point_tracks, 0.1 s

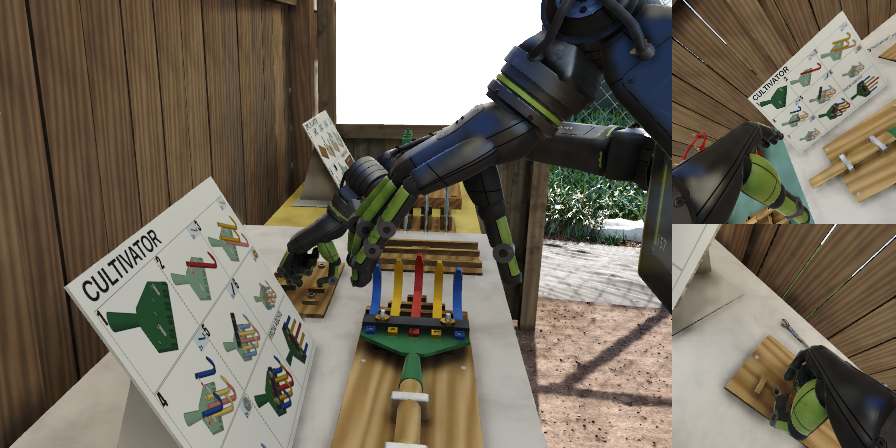R -47 115 1118, 1 96 27, -100 -1 8, 12, tips 18 27 106, 17 67 108, 6 43 74, -10 40 66, -21 39 59. L 83 36 510, 1 96 28, 99 4 -16, 96, tips 15 12 123, 21 -106 124, 4 -106 125, -13 -107 122, -28 -104 102. Base. Camera 451, -1 -96 -28
0: (307.7, 222.9, 1.085)
1: (318.1, 287.2, 1.117)
2: (300.2, 286.9, 1.119)
3: (0.018, 0.027, 0.106)
4: (0.017, 0.067, 0.108)
5: (0.006, 0.043, 0.074)
6: (-0.010, 0.040, 0.066)
7: (-0.021, 0.039, 0.059)
10: (441.5, 119.1, 0.476)
11: (508.7, 269.8, 0.501)
12: (365.4, 263.1, 0.519)
13: (0.015, 0.012, 0.123)
14: (0.021, -0.106, 0.124)
15: (0.004, -0.106, 0.125)
16: (-0.013, -0.107, 0.122)
17: (-0.028, -0.104, 0.102)
base: (0.000, 0.000, 0.000)

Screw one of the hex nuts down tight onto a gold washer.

0: (307.8, 231.8, 1.089)
1: (318.2, 295.7, 1.121)
2: (300.1, 295.3, 1.123)
3: (0.018, 0.028, 0.106)
4: (0.017, 0.066, 0.108)
10: (441.5, 119.0, 0.476)
11: (508.6, 269.7, 0.501)
12: (365.4, 262.9, 0.519)
